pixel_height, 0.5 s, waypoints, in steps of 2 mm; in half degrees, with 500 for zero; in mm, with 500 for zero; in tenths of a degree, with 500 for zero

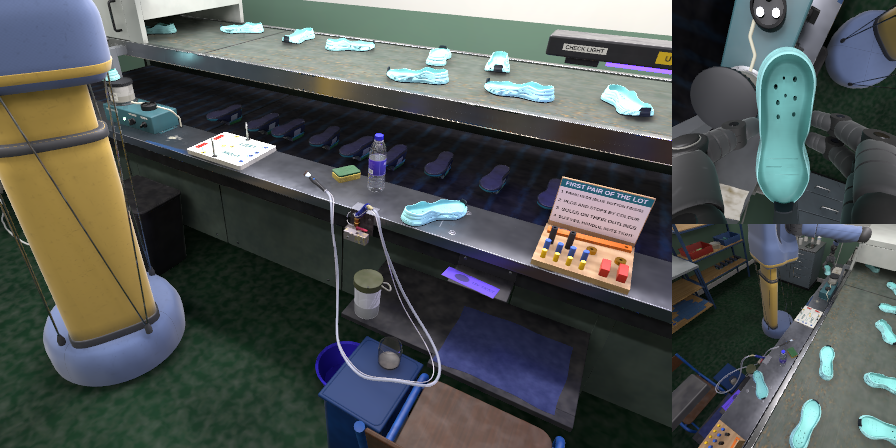R -1067 561 2078, -1 100 1, -21 1 -98, 58, tips 0 -41 170, 15 40 171, -15 39 170. Base. Camera 1562, 0 55 83, 100 -1 0

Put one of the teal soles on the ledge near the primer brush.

R113077501499478499485t500505498i500495499m500496499 B500500500
